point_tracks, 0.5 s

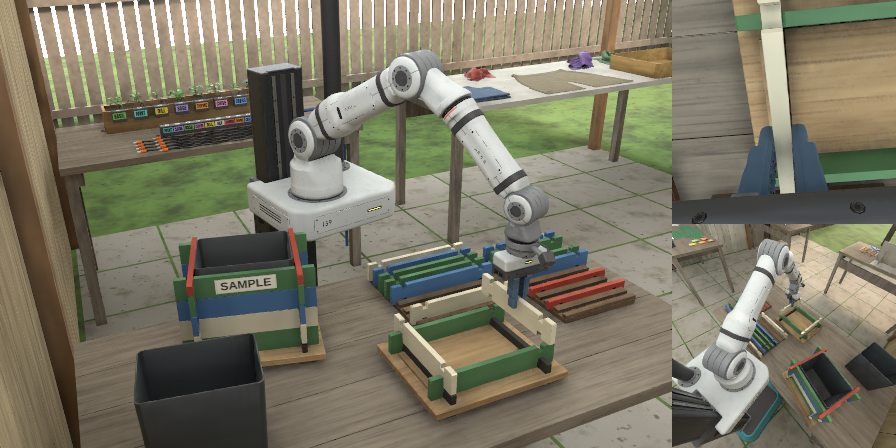R 392 166 1393, 3 91 41, -92 19 -34, 11. Base. Camera 880, -3 -91 -41
0: (520.7, 250.4, 1.343)
1: (521.8, 298.1, 1.398)
2: (509.9, 301.4, 1.387)
base: (0.000, 0.000, 0.000)

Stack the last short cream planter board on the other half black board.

0: (519.2, 265.1, 1.358)
1: (518.4, 312.3, 1.411)
2: (510.7, 314.6, 1.404)
